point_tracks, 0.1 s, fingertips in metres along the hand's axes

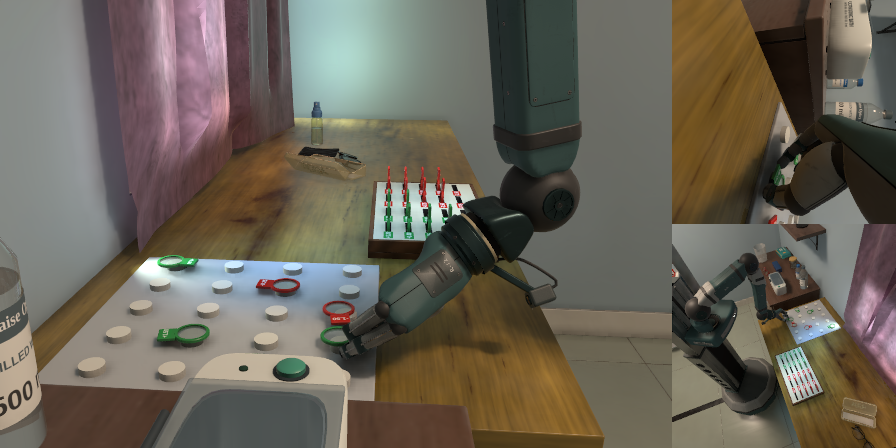R 26 123 662, -57 55 60, -59 24 -77, 13, tips 16 28 124, 16 67 125, 6 44 74. Base. Camera 354, 0 -94 -33
0: (436.2, 283.8, 0.589)
1: (368.1, 334.3, 0.674)
2: (350.7, 346.1, 0.649)
3 thumb: (0.016, 0.028, 0.124)
4 index: (0.016, 0.067, 0.125)
5 middle: (0.006, 0.044, 0.074)
base: (0.000, 0.000, 0.000)

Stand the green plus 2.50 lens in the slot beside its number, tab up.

0: (436.8, 283.8, 0.589)
1: (367.5, 334.8, 0.673)
2: (351.9, 345.4, 0.650)
3 thumb: (0.015, 0.030, 0.124)
4 index: (0.015, 0.065, 0.125)
5 middle: (0.007, 0.044, 0.074)
